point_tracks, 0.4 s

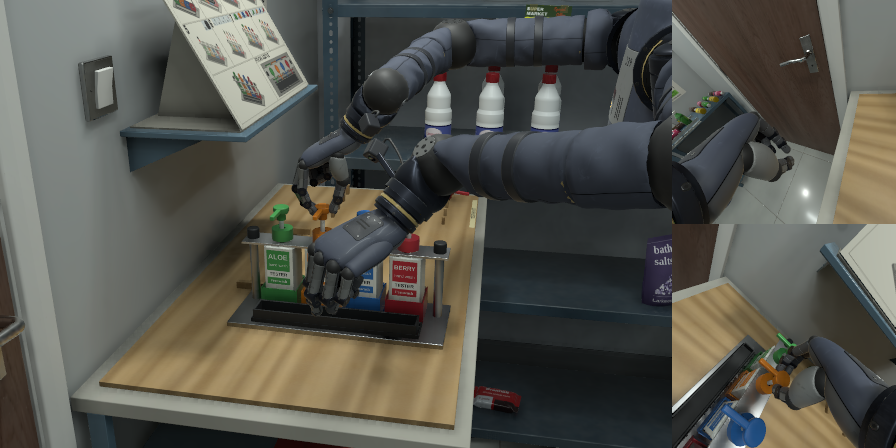R -22 -31 1229, 2 91 40, -99 -3 11, 19, tips 15 30 124, 23 63 125, 6 66 125, -10 43 56, -22 42 51. L -13 100 891, -22 87 44, 83 -7 56, 0, tips 15 -37 124, 17 -57 126, 6 -44 74, -10 -40 66, -21 -39 60. Base. Camera 610, -1 -94 -35
0: (320.0, 137.1, 1.181)
1: (333.2, 205.2, 1.227)
2: (310.8, 204.6, 1.231)
3: (0.015, 0.030, 0.124)
4: (0.023, 0.063, 0.125)
5: (0.006, 0.066, 0.125)
6: (-0.010, 0.043, 0.056)
7: (-0.022, 0.042, 0.051)
10: (346.7, 219.0, 0.839)
11: (331.3, 303.1, 0.897)
12: (317.8, 305.2, 0.886)
13: (0.015, -0.037, 0.124)
14: (0.017, -0.057, 0.126)
15: (0.006, -0.044, 0.074)
16: (-0.010, -0.040, 0.066)
17: (-0.021, -0.039, 0.060)
base: (0.000, 0.000, 0.000)

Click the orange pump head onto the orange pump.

0: (319.7, 140.8, 1.183)
1: (328.9, 208.5, 1.230)
2: (315.1, 208.2, 1.232)
3: (0.019, 0.061, 0.111)
4: (0.021, 0.048, 0.120)
5: (0.006, 0.051, 0.119)
6: (-0.011, 0.043, 0.056)
7: (-0.021, 0.041, 0.051)
10: (346.1, 219.3, 0.839)
11: (330.9, 303.3, 0.897)
12: (317.3, 305.5, 0.886)
17: (-0.021, -0.039, 0.059)
